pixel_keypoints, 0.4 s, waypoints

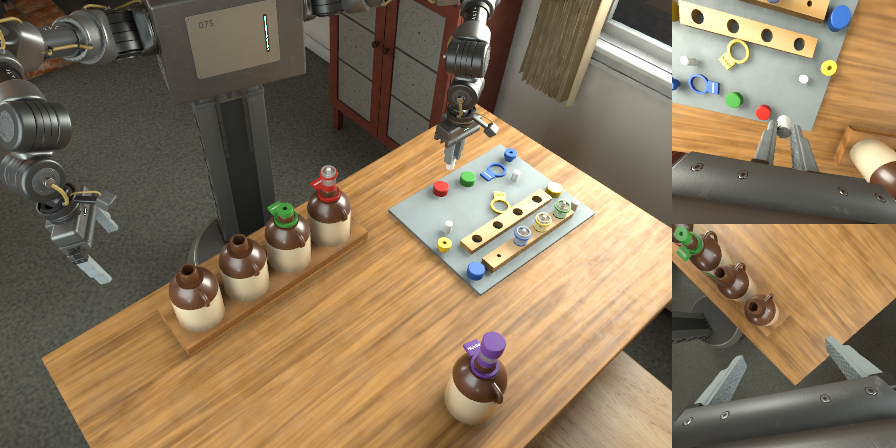R -420 49 1069, 25 60 76, 14 75 -64, 110. L 297 -171 1484, 1 65 76, -80 46 -39, 19. Base. Camera 1234, 0 -65 -76

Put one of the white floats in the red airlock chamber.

R232478500 L569330448559393452569386450 B500500500
